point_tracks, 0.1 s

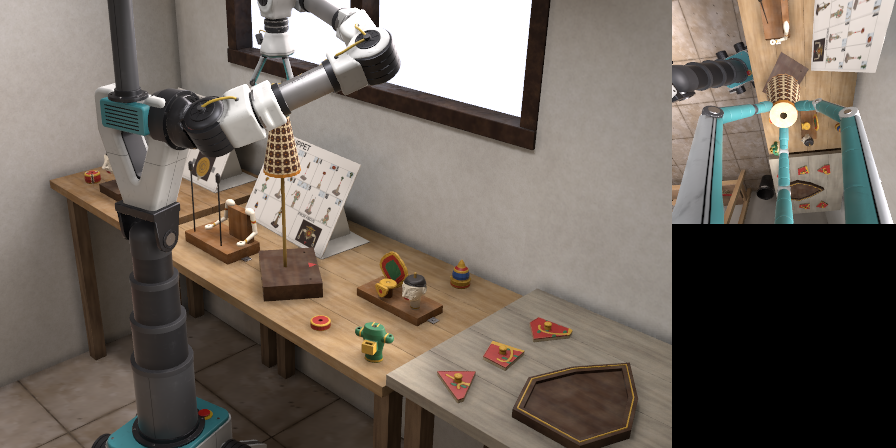R -143 -291 2105, 1 90 43, 99 -6 10, 38, tips 0 -26 199, 22 12 199, -21 12 199. Base. Camera 1104, 0 -91 -42
0: (277.1, 63.2, 2.054)
1: (267.8, 110.0, 2.102)
2: (290.3, 108.9, 2.108)
3: (0.000, -0.026, 0.199)
4: (0.022, 0.012, 0.199)
5: (-0.021, 0.012, 0.199)
base: (0.000, 0.000, 0.000)

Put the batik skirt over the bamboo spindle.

0: (277.4, 76.9, 2.068)
1: (271.0, 122.9, 2.116)
2: (287.7, 122.1, 2.121)
3: (0.000, -0.007, 0.193)
4: (-0.003, -0.003, 0.189)
5: (0.003, -0.003, 0.189)
